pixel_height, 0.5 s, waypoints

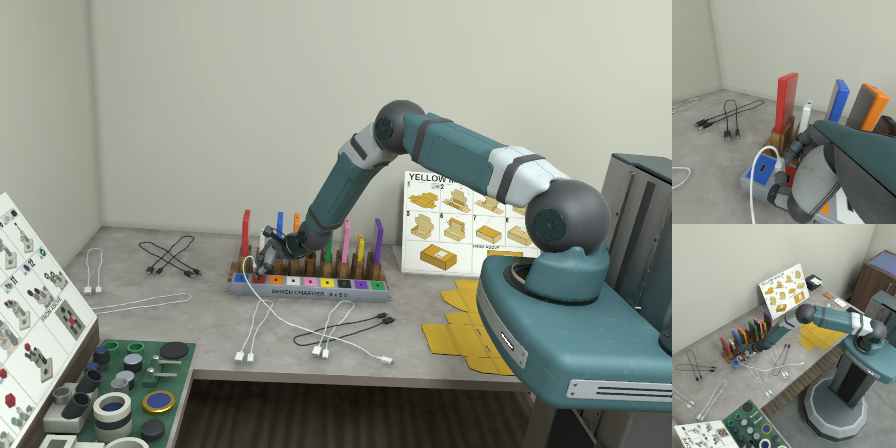R -142 647 1271, -57 82 -4, -9 -1 100, 4, tips 18 33 107, 19 59 109, 6 45 63. Base. Camera 707, 4 37 93, 100 -10 0

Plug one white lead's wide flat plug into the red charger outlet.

R256268060494513512496t503527481i505474479m500500500 B500500500
